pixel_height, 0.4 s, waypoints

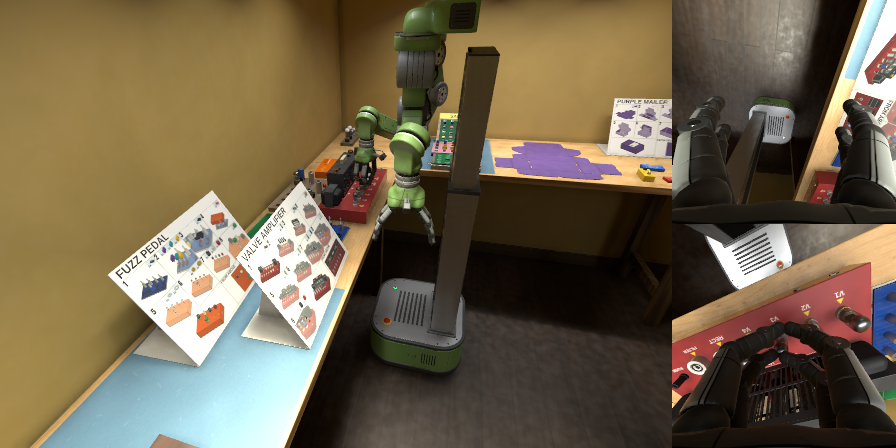R 92 594 1321, -3 100 0, -61 -2 -79, 0, tips 18 -5 146, 18 7 146, -18 1 142, -18 -15 148. L 159 519 797, 0 100 0, -98 0 18, 126, tips 18 74 147, 18 -74 147, -18 -74 147, -18 74 147. Base. Camera 722, -2 51 86, 100 4 0

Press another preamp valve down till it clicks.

R365175146499505496500t500503499i500496498m500498503r500514496 L401233203500500500500 B500500500
